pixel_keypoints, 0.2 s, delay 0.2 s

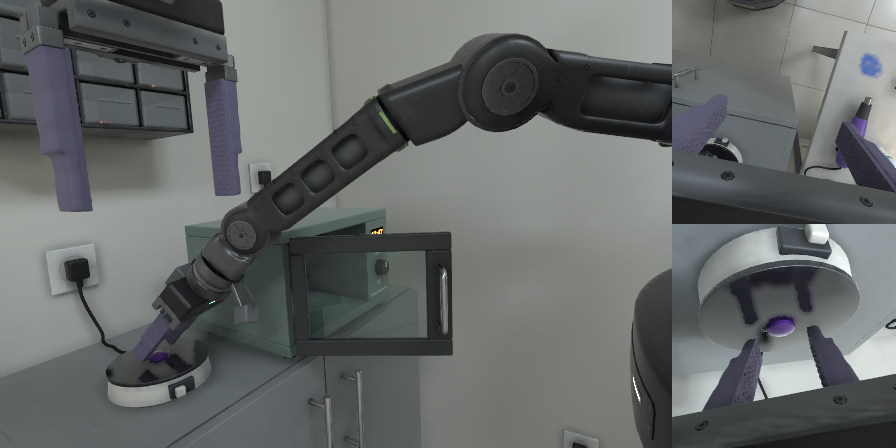R -277 184 604, -64 69 33, -32 15 -93, 48. L -132 -29 296, 6 99 14, -58 14 -80, 110. Camera 313, -5 -99 -14

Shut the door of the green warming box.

R389545444366620451334646447 L309193498231452498395435499
